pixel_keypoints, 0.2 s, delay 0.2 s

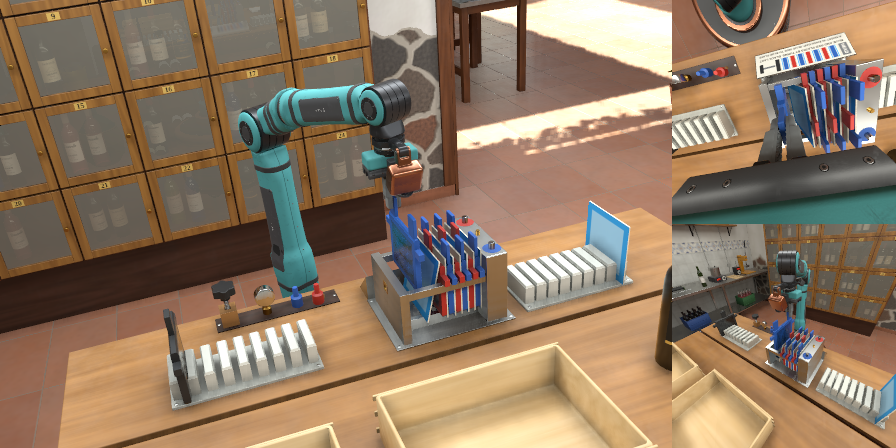R 125 -49 1479, 11 88 46, 96 -22 19, 8. Base. Camera 1829, -12 -88 -46

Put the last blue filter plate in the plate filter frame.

R556433523555507522564504521 B500500500
